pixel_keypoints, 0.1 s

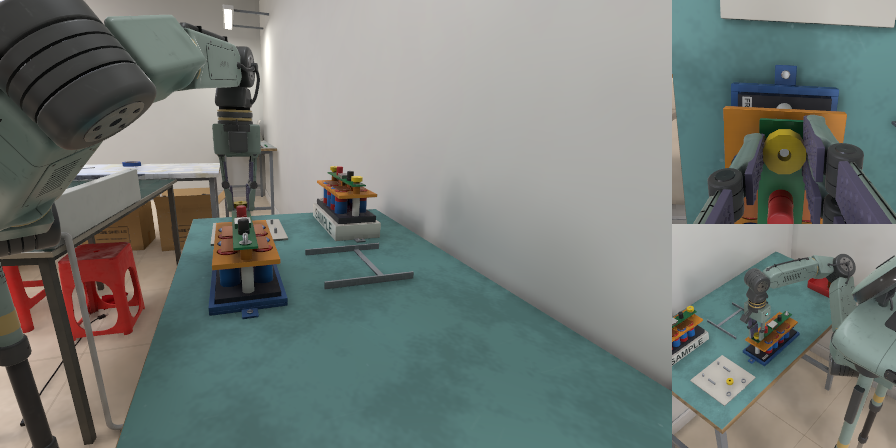R -193 -47 680, -2 96 29, 94 -8 33, 25. Camera 284, 2 -96 -29

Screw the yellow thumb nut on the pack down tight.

R400372500394464501413463499
